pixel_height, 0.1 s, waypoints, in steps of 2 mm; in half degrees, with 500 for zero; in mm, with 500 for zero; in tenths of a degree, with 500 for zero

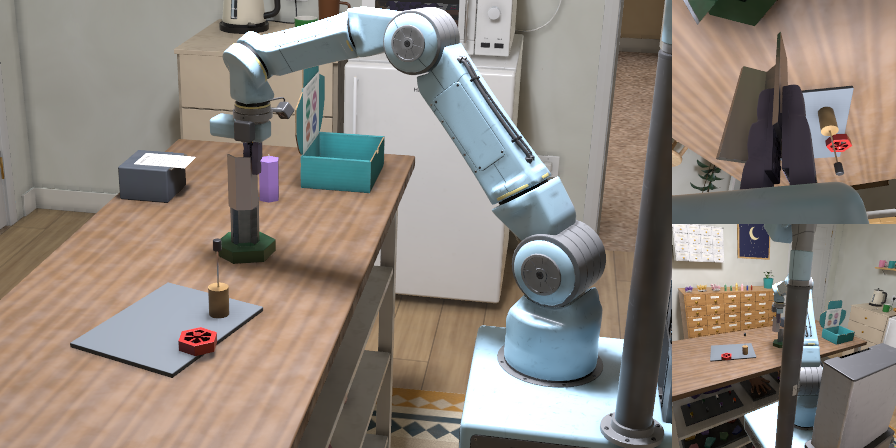R -142 645 1862, 0 100 0, 92 0 -39, 3. Base. Camera 1700, 0 38 93, 100 -1 0

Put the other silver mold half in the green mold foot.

R257189500501495500498 B500500500
